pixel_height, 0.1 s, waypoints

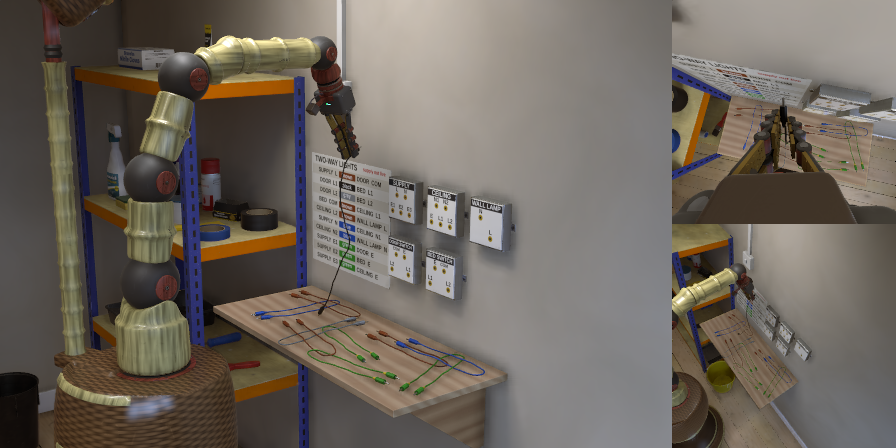R 36 373 2320, 27 91 31, 75 0 -66, 10. Base. Camera 854, 0 24 97, 100 0 0

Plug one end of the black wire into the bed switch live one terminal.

R367177419494508505490 B500499500
